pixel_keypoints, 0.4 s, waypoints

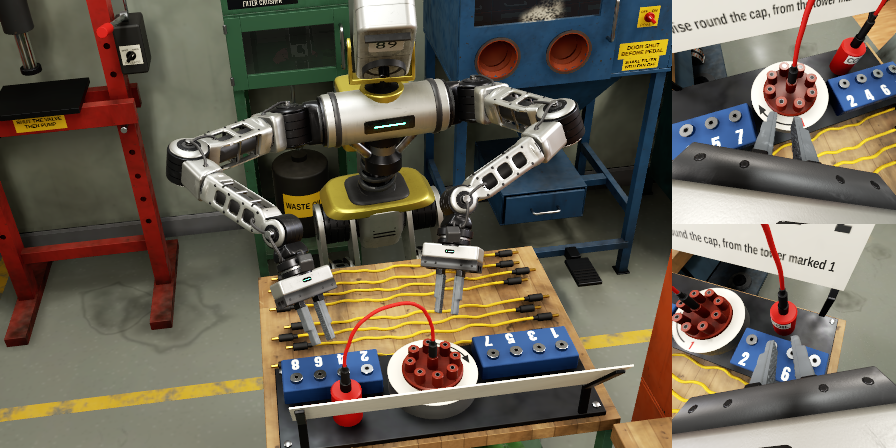R -26 207 1478, 36 93 -10, -82 26 -51, 21. L 213 161 1536, -13 98 -12, -91 -7 40, 21. Base. Camera 1168, -6 -81 -58

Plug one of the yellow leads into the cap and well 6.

R463561498481643530467657520 L630520492620603524639611514
